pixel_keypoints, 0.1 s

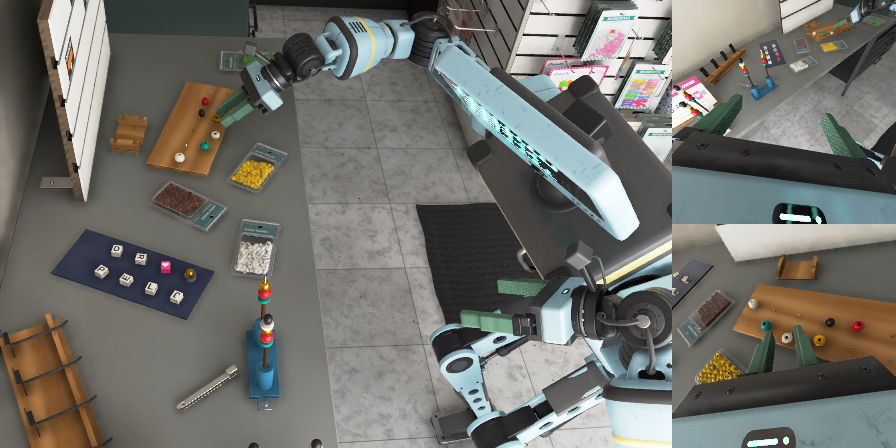R -234 -228 1524, -81 56 17, -35 -70 62, 27. L 209 105 985, -81 -3 59, 57 -29 77, 110. Base. Camera 1832, 11 -68 -72

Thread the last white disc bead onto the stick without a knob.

R432289501390349501384329501 L739627500 B500500500
